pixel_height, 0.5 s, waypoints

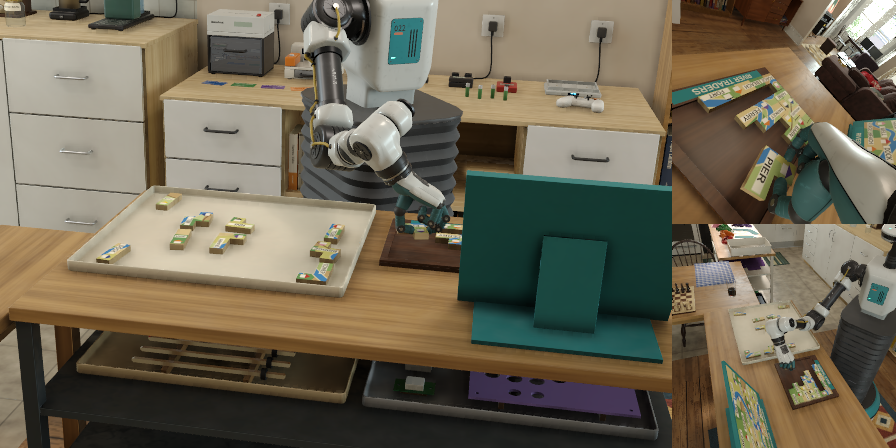R 185 655 1698, -1 100 -1, 100 1 9, 13, tips 18 27 107, 18 65 108, 7 45 62, -10 42 56, -22 42 51. Base. Camera 708, 1 35 94, 100 -3 0

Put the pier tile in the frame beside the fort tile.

R420234054500500500487t500509496i502489495m500500500r500500500l501499500 B475586435
